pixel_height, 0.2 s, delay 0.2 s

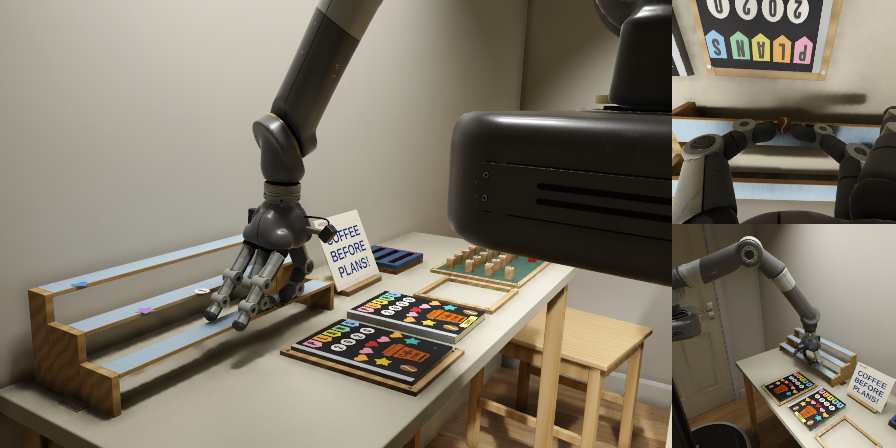R -91 341 974, -4 100 3, -55 0 -83, 18, tips 0 -22 157, 30 125 157, 0 19 159, -30 123 159. Base. Camera 399, 0 21 98, 100 -2 0

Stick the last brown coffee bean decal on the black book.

R277304055500500500491t500503499i500499501m500495499r500501499
